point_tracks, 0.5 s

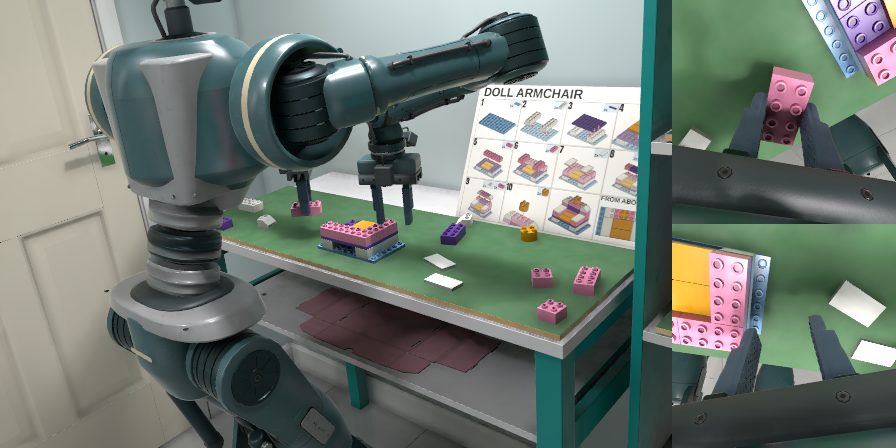R 112 -12 1249, 13 93 35, 93 1 -38, 44. L -65 -42 1413, 12 93 36, -7 37 -93, 30. Base. Camera 531, -12 -93 -35
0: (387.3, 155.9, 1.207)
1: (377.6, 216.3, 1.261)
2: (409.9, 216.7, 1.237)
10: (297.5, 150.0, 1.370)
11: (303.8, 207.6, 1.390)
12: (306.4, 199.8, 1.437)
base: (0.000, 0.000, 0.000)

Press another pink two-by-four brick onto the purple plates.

0: (419.3, 179.1, 1.125)
1: (408.8, 247.7, 1.156)
2: (440.5, 238.7, 1.176)
10: (330.2, 142.6, 1.328)
11: (340.1, 199.1, 1.363)
12: (334.3, 197.4, 1.378)
